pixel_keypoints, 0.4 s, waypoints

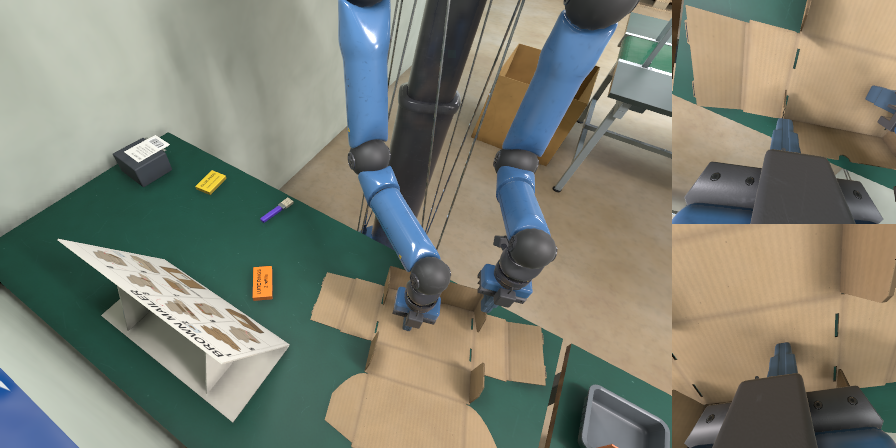R 176 244 879, -4 63 77, -96 -23 13, 0. L 351 188 836, -6 64 77, -97 -23 12, 0. Base. Camera 841, 5 -63 -78

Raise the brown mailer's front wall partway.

R581610496575646497564642498 L662566495635609491648613490 B500500500
